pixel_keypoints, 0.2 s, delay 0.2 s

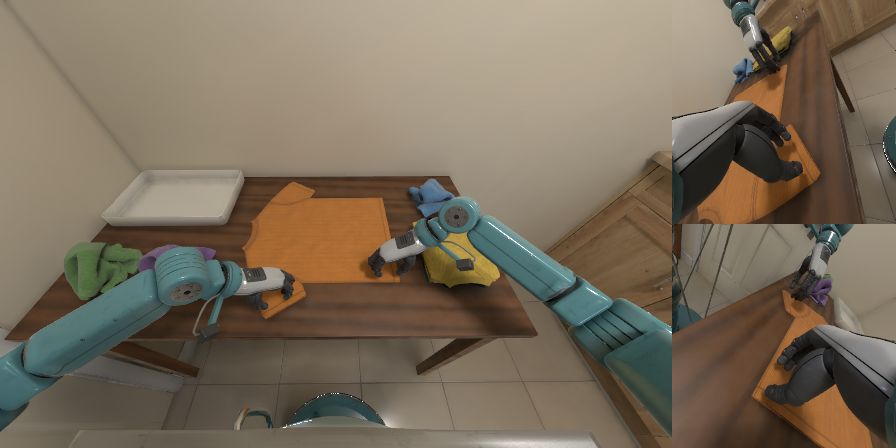R 138 121 574, 0 66 75, -100 0 0, 36, tips 15 22 125, 21 72 125, 4 73 126. L -143 177 525, 0 66 75, -85 40 -35, 36, tips 15 -21 124, 21 -72 126, 4 -73 125. Base. Head 0 49. Camera 1353, 0 -66 -75

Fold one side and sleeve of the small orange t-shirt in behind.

R561530511564571509540571509t500499501i500500500m500500500 L427576512428622510450604510t500500500i500500500m500500500 B500500500 E501500
